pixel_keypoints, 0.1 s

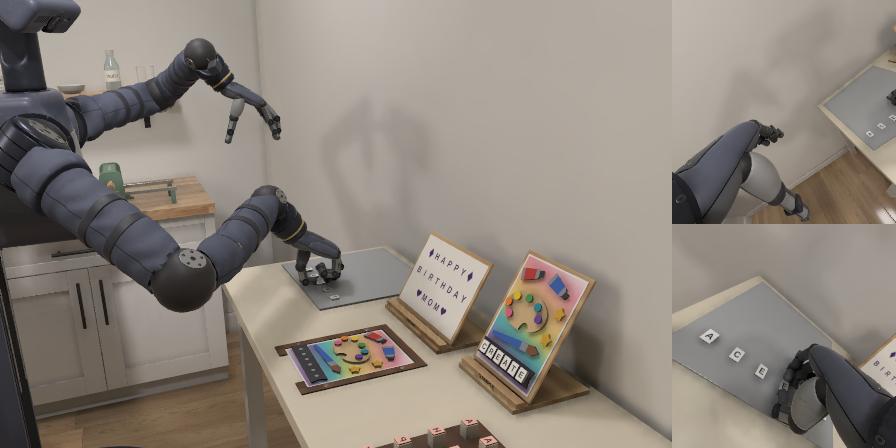R -32 130 1272, 3 96 29, 93 -13 33, 5, tips 18 33 107, 18 62 109, 6 43 74, -10 40 66, -21 39 60. L -201 -210 1457, 3 96 29, -95 12 -28, 96, tips 15 12 123, 21 -106 124, 4 -106 125, -13 -107 122, -28 -104 102. Camera 495, -4 -96 -29

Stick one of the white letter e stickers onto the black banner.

R482509500480592501488589499t500502498i501495497m500500497r500500497l500500498 L413293500
